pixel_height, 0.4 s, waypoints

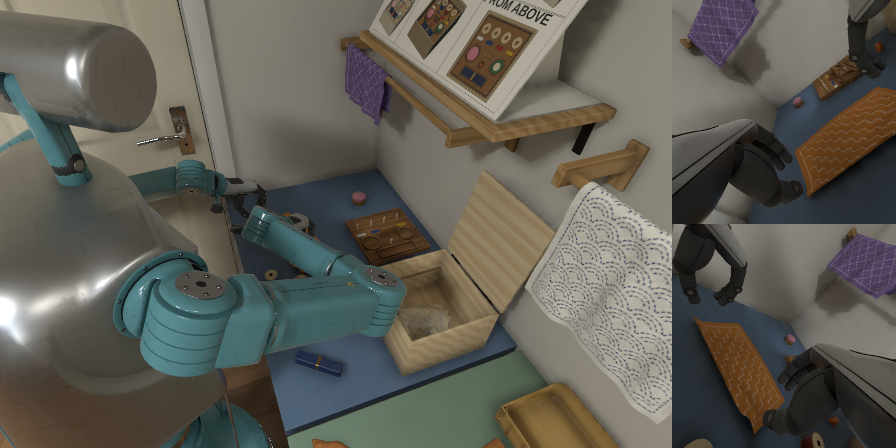R -85 720 720, 8 99 12, 49 -15 86, 40, tips 15 20 124, 21 75 125, 4 75 126. L -221 724 867, 15 98 14, -72 20 -67, 27, tips 15 -26 124, 21 -68 125, 4 -68 125. Base. Camera 807, 1 67 75, 100 -2 0

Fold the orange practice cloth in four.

R309235112496469502515t500490500i500508500m500509500 L251199100499493502502t500501500i500499500m500499500 B500499500
